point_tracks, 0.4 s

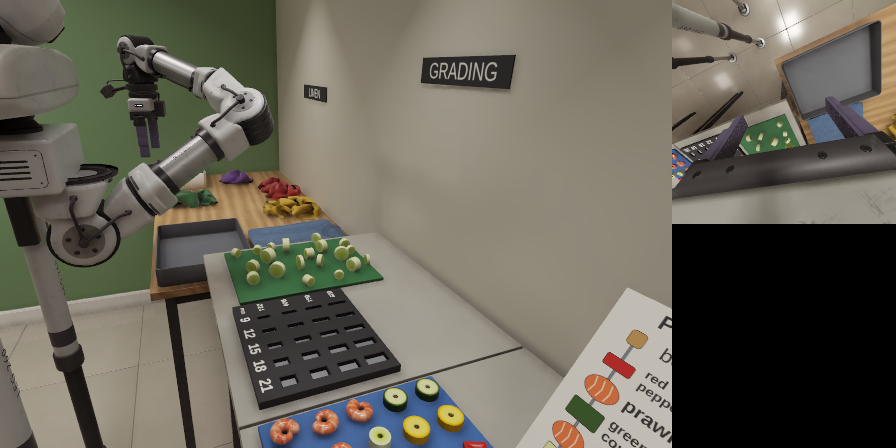R -468 -192 1003, -3 93 36, -21 -36 91, 110. Base. Camera 492, 3 -93 -36
0: (142.6, 96.8, 0.960)
1: (143.7, 151.6, 0.944)
2: (154.6, 142.2, 1.062)
base: (0.000, 0.000, 0.000)

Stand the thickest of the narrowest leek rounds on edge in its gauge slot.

0: (175.9, 117.8, 0.944)
1: (168.6, 171.4, 0.948)
2: (193.4, 163.9, 1.027)
